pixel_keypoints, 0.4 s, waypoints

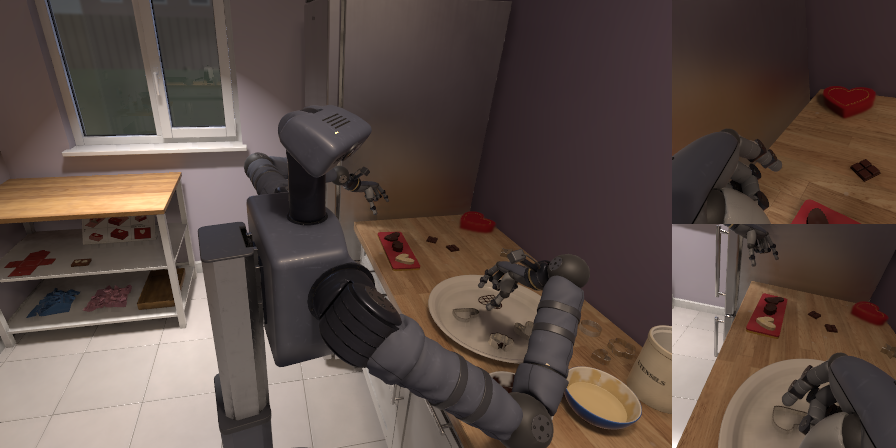R 376 176 958, -44 73 52, 6 -56 83, 41, tips 15 8 124, 15 85 126, 6 44 74, -10 40 66, -21 39 59. L 178 -74 1515, 51 83 24, -54 52 -66, 60, tips 15 4 124, 15 -98 125, 7 -44 74, -10 -41 66, -21 -39 60. Base. Camera 764, 2 -89 -45

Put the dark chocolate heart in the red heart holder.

done
